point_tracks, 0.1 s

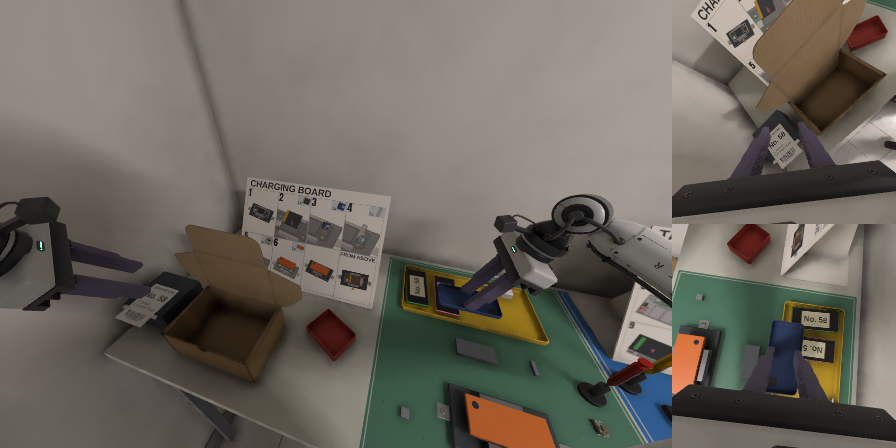R 312 168 521, -33 72 61, 30 -54 79, 36. L -385 106 431, 17 40 90, 61 67 -42, 52. Base. Head -18 35. Camera 1382, 0 -82 -57
0: (511.0, 264.2, 0.447)
1: (471.3, 305.4, 0.499)
2: (467.1, 286.2, 0.543)
10: (53.5, 262.5, 0.323)
11: (139.3, 292.9, 0.416)
12: (130.6, 264.0, 0.446)
base: (0.000, 0.000, 0.000)
head: (-0.312, 0.610)

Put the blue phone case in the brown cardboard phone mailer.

0: (492.2, 266.3, 0.429)
1: (452.8, 310.0, 0.477)
2: (449.7, 288.8, 0.525)
10: (53.5, 262.5, 0.323)
11: (139.3, 292.8, 0.416)
12: (130.6, 264.0, 0.446)
head: (-0.311, 0.610)
